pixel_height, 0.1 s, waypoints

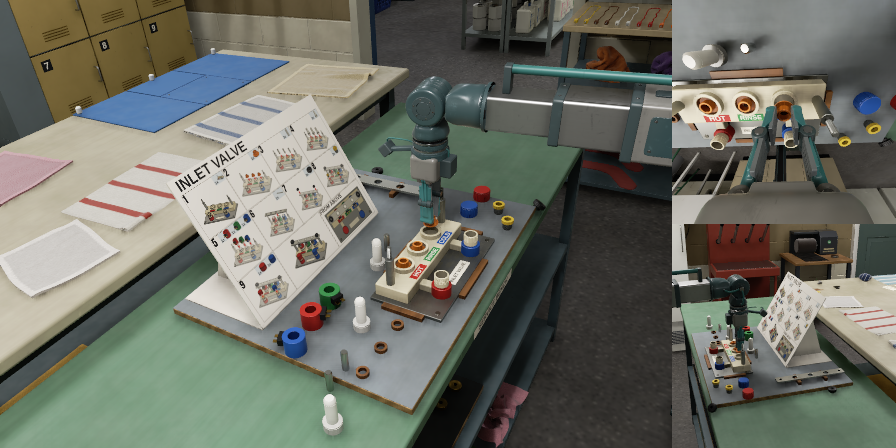R 130 607 958, 0 100 0, 53 0 85, 18. Camera 709, -5 54 84, 100 9 0

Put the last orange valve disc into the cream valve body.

R429215093500500500492
